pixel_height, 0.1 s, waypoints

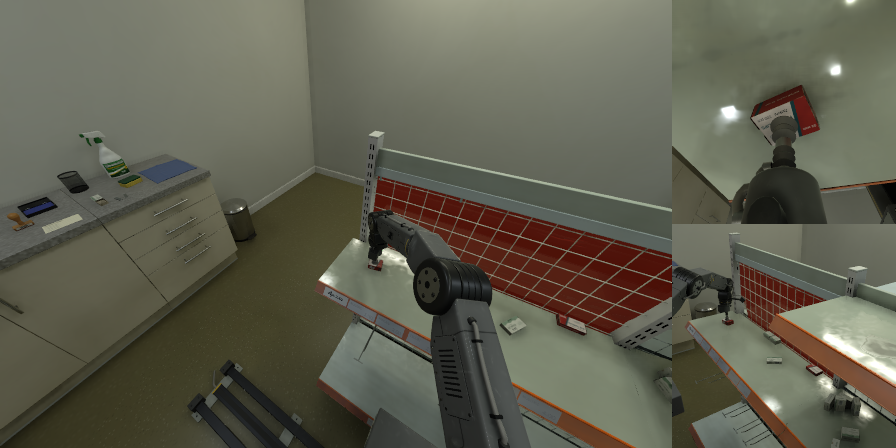R 147 658 571, 0 100 0, 85 0 -53, 40. Base. Camera 679, 0 63 77, 100 0 0

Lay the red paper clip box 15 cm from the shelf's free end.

R375258044500500500500 B500500500
